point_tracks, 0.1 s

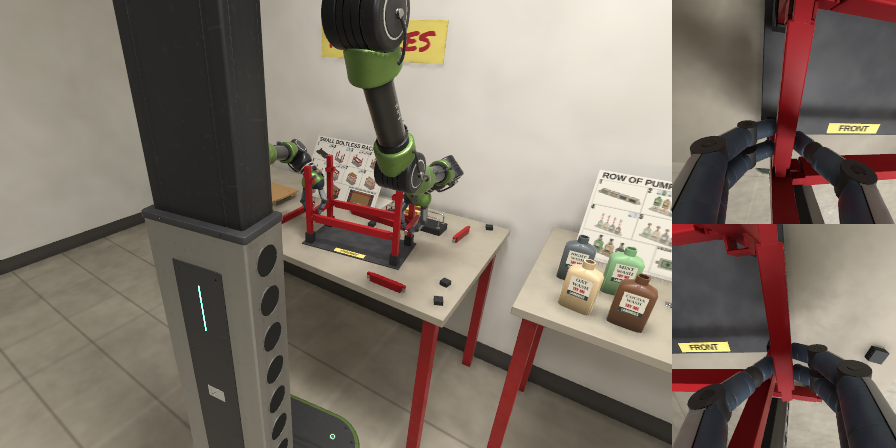R 251 12 1350, -18 91 37, 88 32 -35, 10, tips 0 -14 145, 12 12 147, -12 13 146. L -78 -51 1510, 7 96 28, 89 7 -46, 11, tips 0 13 145, 12 -14 145, -12 -14 145. Base. Camera 1477, 1 -90 -44
0: (417.2, 193.7, 1.305)
1: (404.2, 225.3, 1.355)
2: (412.4, 228.0, 1.345)
3: (0.000, -0.014, 0.145)
4: (0.012, 0.012, 0.147)
5: (-0.012, 0.013, 0.146)
10: (311.8, 178.6, 1.477)
11: (318.0, 209.8, 1.503)
12: (311.1, 209.4, 1.517)
13: (0.000, 0.013, 0.145)
14: (0.012, -0.014, 0.145)
15: (-0.012, -0.014, 0.145)
base: (0.000, 0.000, 0.000)

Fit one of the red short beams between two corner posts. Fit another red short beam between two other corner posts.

0: (417.2, 193.6, 1.305)
1: (405.5, 225.6, 1.354)
2: (411.0, 227.4, 1.347)
3: (0.000, 0.009, 0.133)
4: (0.012, -0.013, 0.134)
5: (-0.012, -0.009, 0.135)
10: (311.9, 180.3, 1.479)
11: (316.9, 211.3, 1.509)
12: (312.4, 211.0, 1.518)
13: (0.000, -0.001, 0.139)
14: (0.012, -0.003, 0.141)
15: (-0.012, -0.004, 0.141)
